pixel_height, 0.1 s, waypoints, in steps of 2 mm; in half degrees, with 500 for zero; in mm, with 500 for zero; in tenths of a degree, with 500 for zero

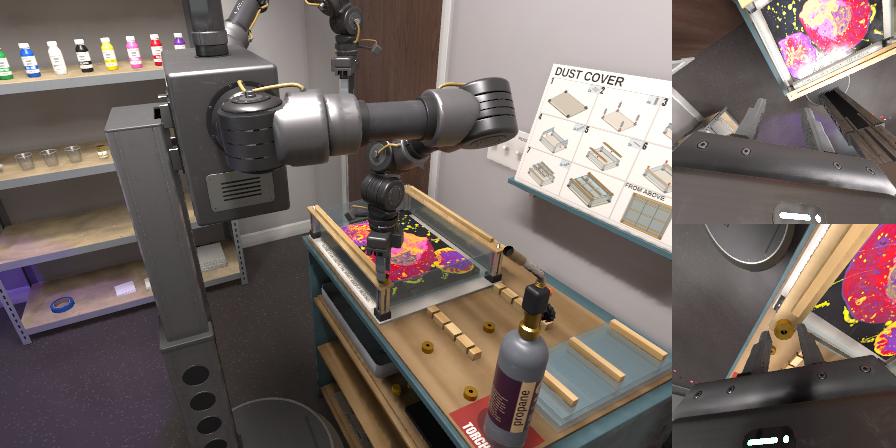R 95 596 848, 3 100 -2, 35 0 94, 36. L 26 284 1299, 0 100 0, -27 0 -96, 50. Base. Camera 1588, -2 48 88, 100 3 0

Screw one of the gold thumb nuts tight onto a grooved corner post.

R383274489501493504500 L347097652500500499500 B500500499
